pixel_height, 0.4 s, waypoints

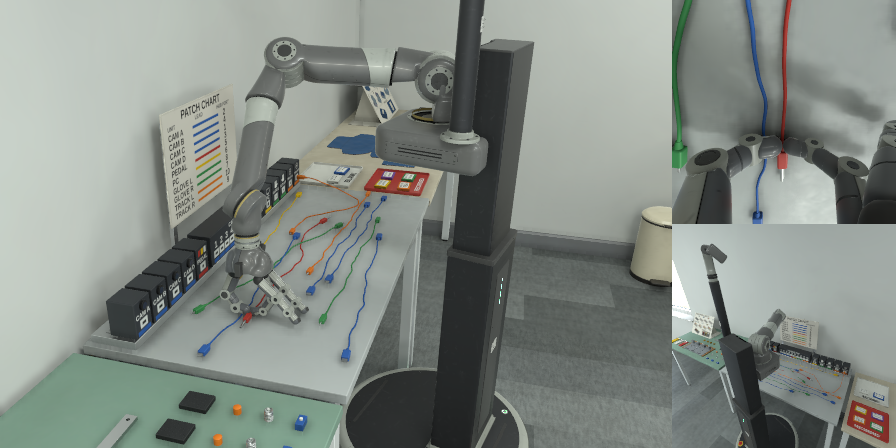R -198 814 1326, 3 99 -11, 96 -6 -27, 0, tips 0 -15 159, 30 124 157, 0 9 161, -30 124 157. Base. Camera 820, 0 40 92, 100 -1 0

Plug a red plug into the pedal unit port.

R251306026500500499499t500504497i500492506m500494496r500490508 B500500500
